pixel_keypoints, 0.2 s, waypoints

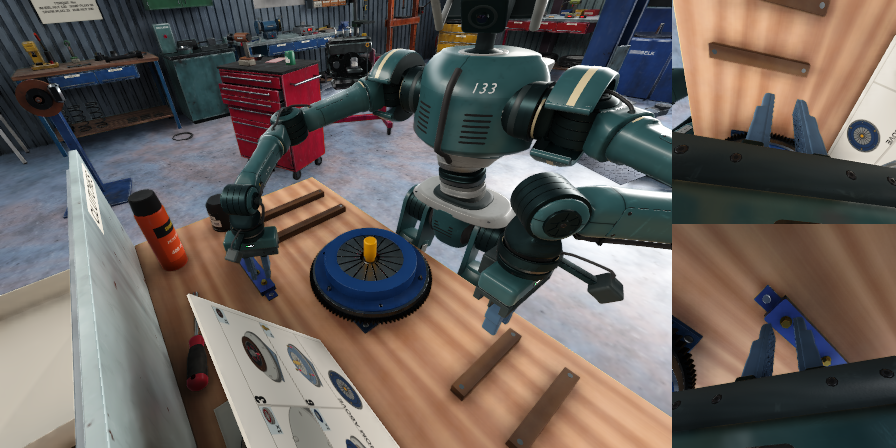R -182 118 741, 5 80 60, -99 10 -5, 22. L 247 147 470, 4 80 60, -82 37 -44, 22. Base. Camera 593, -5 -79 -60

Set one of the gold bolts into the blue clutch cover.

R415519510432574508418577509 L684557500651652500667631500 B500500500
